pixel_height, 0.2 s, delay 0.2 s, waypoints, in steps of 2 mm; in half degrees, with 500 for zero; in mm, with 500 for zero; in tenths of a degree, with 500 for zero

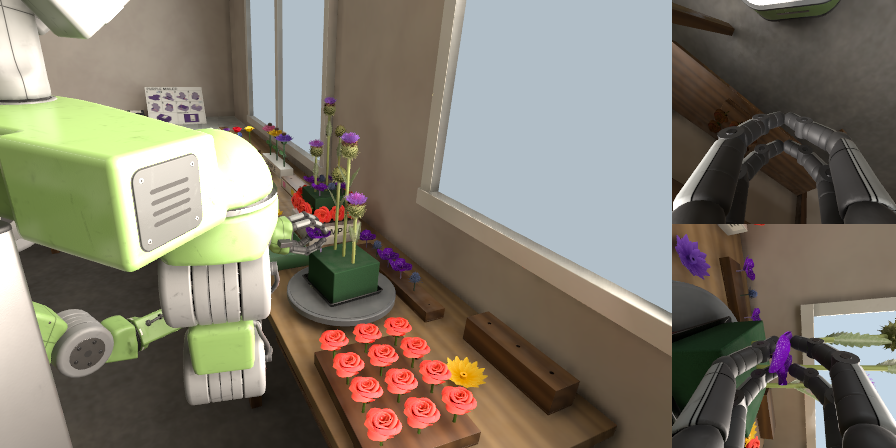R -24 477 1038, 85 13 50, 15 -99 0, 9, tips 19 -10 146, 18 15 146, -18 13 146, -18 -12 146. L -200 826 875, 23 97 4, -87 19 45, 0, tips 18 7 146, 18 -6 146, -18 -6 146, -18 6 146. Base. Camera 1530, 2 40 92, 100 -4 0

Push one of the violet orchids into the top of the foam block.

R318234523499500501491t499507496i500486494m500486494r500512495 L245376352499499500500t500498499i500503499m500504499r500496498 B500500500
